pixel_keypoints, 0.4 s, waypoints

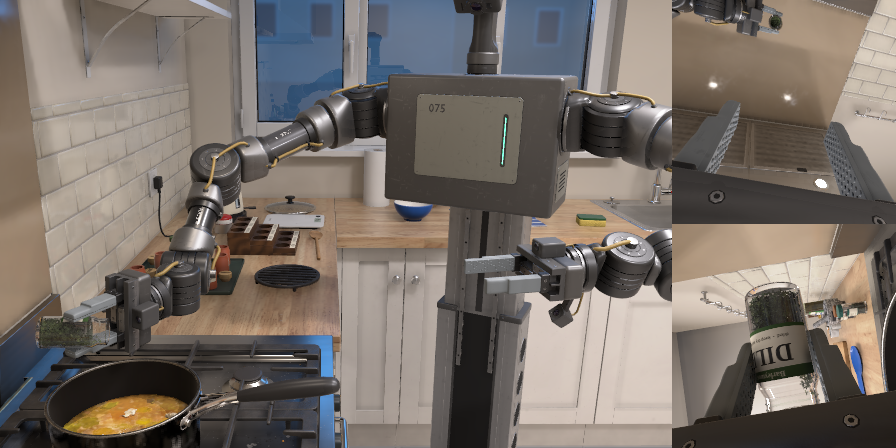R -353 148 830, -44 20 -87, -7 97 25, 42. L 204 72 851, -99 6 -13, 14 26 -96, 70. Base. Camera 1496, 1 -97 -26

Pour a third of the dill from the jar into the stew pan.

R307624497244636497243689493 L724564502657590502633558502 B500500500
